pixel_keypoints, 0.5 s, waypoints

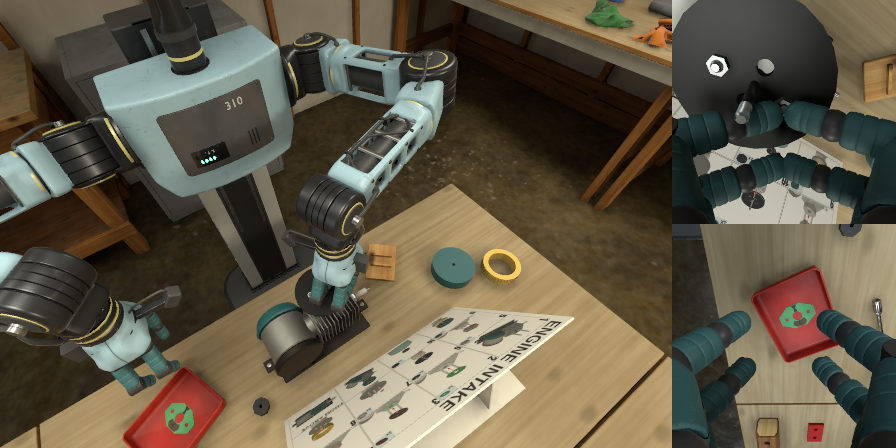R -274 200 510, 7 60 79, 54 64 -54, 41, tips 18 -29 131, 19 29 131, -19 28 131, -19 -29 131. L 8 112 596, 7 60 80, 40 -75 53, 0, tips 19 8 109, 19 -9 109, -19 -6 108, -19 5 108. Base. Camera 723, -7 -60 -79

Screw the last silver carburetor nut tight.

R273651501315667503326723497t500500500i500500500m500500500r500500500 L499541500506589497501599503t500499499i500502499m500501499r500499499 B501500500
